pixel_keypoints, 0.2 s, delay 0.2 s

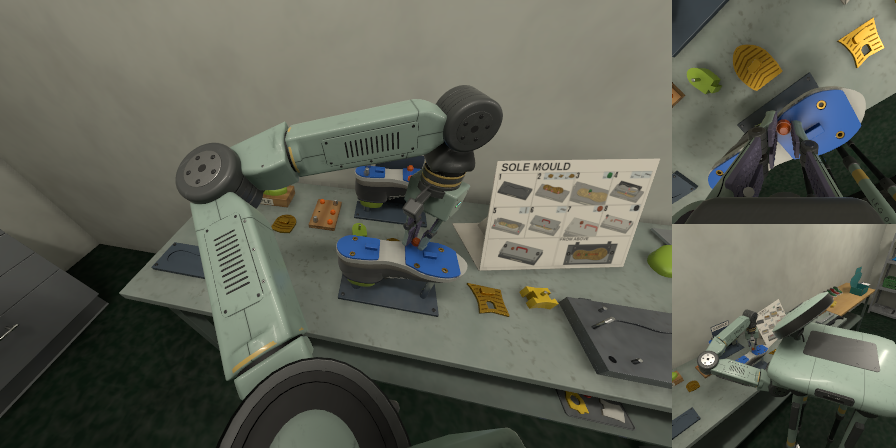R 174 31 478, 0 71 70, 68 52 -52, 17. Base. Head -12 45. Camera 1350, 0 -71 -71

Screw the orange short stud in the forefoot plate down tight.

R598452499568518483593520516 B500500500 E499500
